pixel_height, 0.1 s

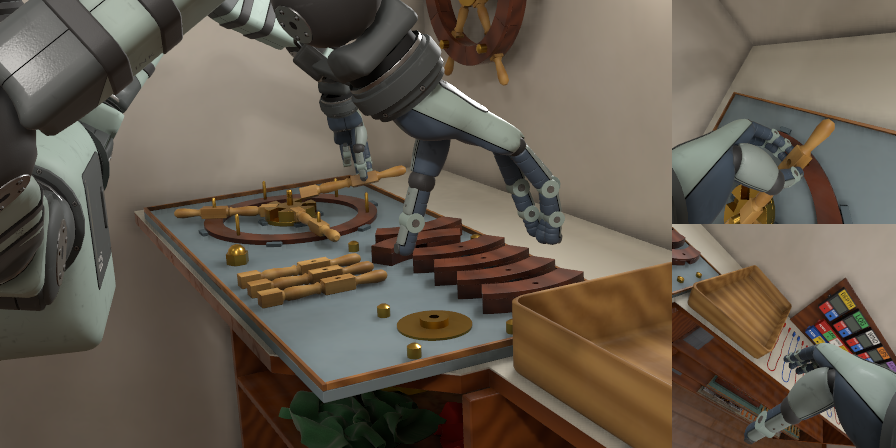R 85 198 659, 0 100 1, 98 0 20, 81, tips 13 -10 103, 18 89 104, 3 90 105, -11 90 102. L 23 355 1557, 13 93 -35, -7 -34 -94, 13, tips 13 -26 104, 20 -51 105, 5 -51 105, -8 -36 47. Base. Camera 438, -2 27 96, 100 7 0

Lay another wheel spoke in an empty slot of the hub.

R472232241 L364175081500500500487t502485495i498508497m500508496r500500500 B500500500
